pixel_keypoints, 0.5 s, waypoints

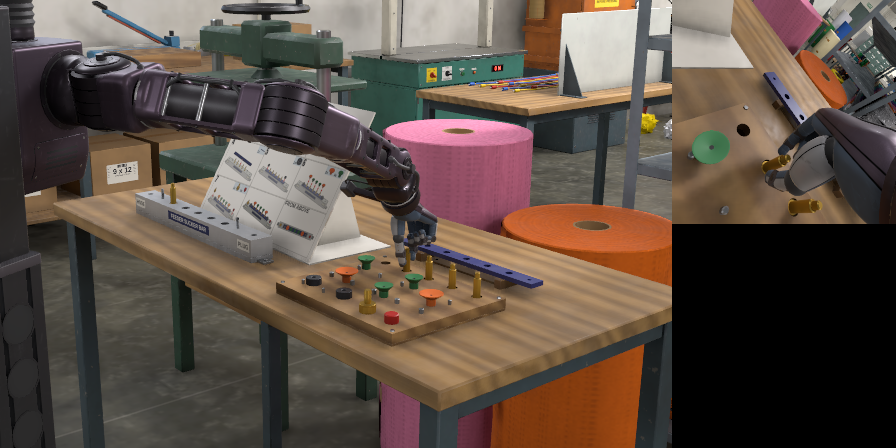R 122 56 1669, 0 96 27, 53 -23 82, 11, tips 13 23 105, 12 57 105, 6 36 62, -9 34 56, -18 33 50. Base. Camera 550, 0 -96 -27

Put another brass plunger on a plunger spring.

R571446500568550503572545497t500509500i501491500m500500500r500500500l500500500 B500500500
